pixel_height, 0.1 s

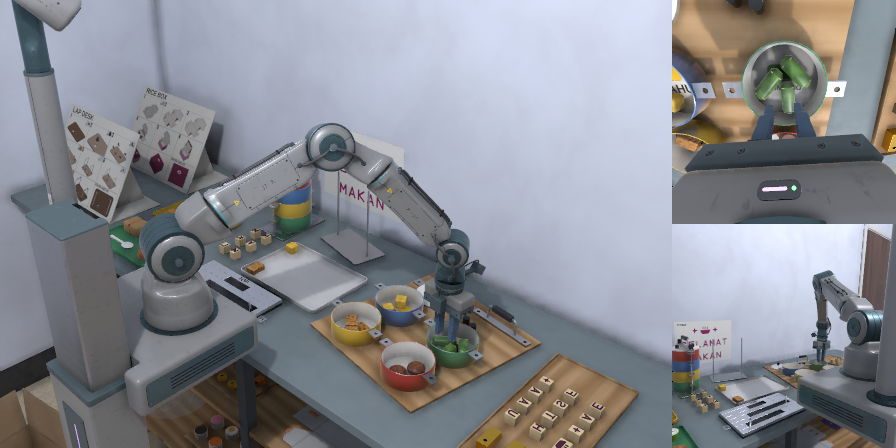R 261 1009 1354, 1 100 0, 64 0 -77, 28. Base. Camera 1091, 0 47 88, 100 -1 0

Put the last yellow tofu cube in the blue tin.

R433314107500492500500 B500500500
